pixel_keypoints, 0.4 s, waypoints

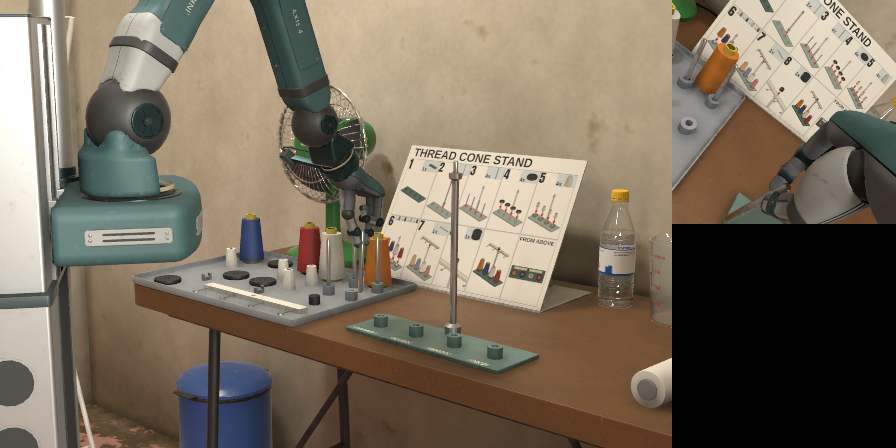R 45 25 1686, 0 98 19, 77 -13 62, 0, tips 15 38 124, 17 56 125, 6 44 64. Base. Camera 1233, 0 -98 -19

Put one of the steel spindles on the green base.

R550417445545525446555524444t501510497i501491497m500501499 B500500500
